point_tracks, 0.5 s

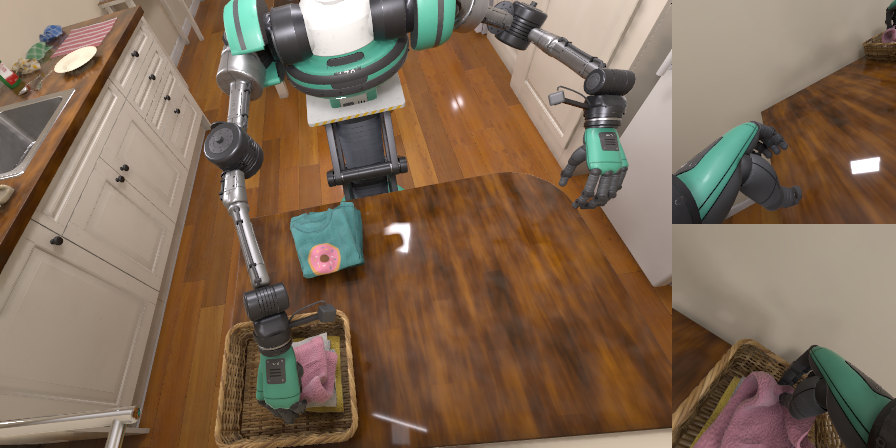R -65 334 630, 20 65 73, -1 75 -66, 3, tips 6 39 123, 17 54 125, 4 60 127, -13 53 123, -27 52 109. L 516 -70 718, -4 68 73, 0 -73 68, 57, tips 15 -11 124, 21 -82 125, 4 -83 126, -13 -83 121, -28 -85 109. Base. Camera 1556, -20 -54 -82
0: (280.9, 378.1, 0.542)
1: (301.5, 390.5, 0.638)
2: (300.6, 403.8, 0.622)
3: (0.006, 0.039, 0.123)
4: (0.017, 0.054, 0.125)
5: (0.004, 0.060, 0.127)
6: (-0.013, 0.053, 0.123)
7: (-0.027, 0.052, 0.109)
10: (606.0, 143.9, 0.630)
11: (562.6, 179.7, 0.744)
12: (579.9, 203.1, 0.692)
13: (0.015, -0.011, 0.124)
14: (0.021, -0.082, 0.125)
15: (0.004, -0.083, 0.126)
16: (-0.013, -0.083, 0.121)
17: (-0.028, -0.085, 0.109)
base: (0.000, 0.000, 0.000)

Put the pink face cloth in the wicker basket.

0: (282.4, 378.7, 0.547)
1: (302.7, 395.5, 0.637)
2: (301.9, 406.9, 0.623)
3: (0.020, 0.075, 0.105)
4: (0.019, 0.035, 0.116)
5: (0.004, 0.045, 0.120)
6: (-0.012, 0.050, 0.122)
10: (606.0, 143.9, 0.630)
11: (562.5, 179.6, 0.744)
12: (579.9, 203.1, 0.691)
16: (-0.013, -0.083, 0.122)
17: (-0.027, -0.085, 0.109)
